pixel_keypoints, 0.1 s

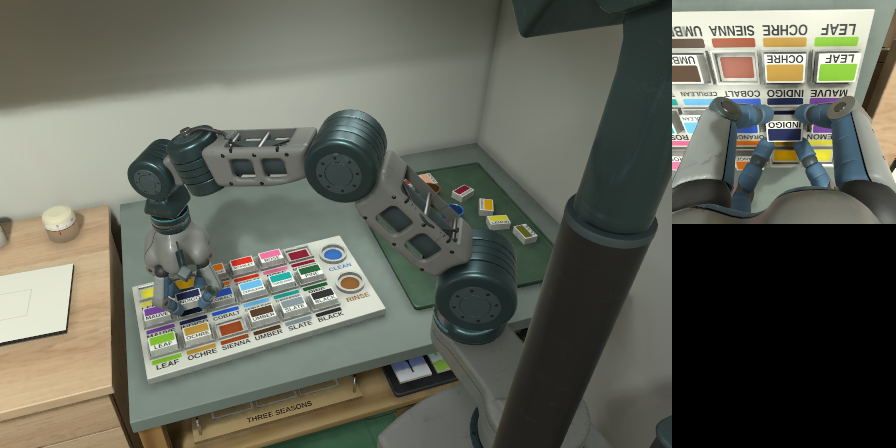R -259 125 1007, 0 79 62, -91 -25 32, 42, tips 0 -30 157, 31 0 157, 0 31 157, -31 0 157. Base. Camera 774, 0 -79 -62

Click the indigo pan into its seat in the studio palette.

R342533507364616509342605504t500512495i483500493m499483493r518500492 B500500500
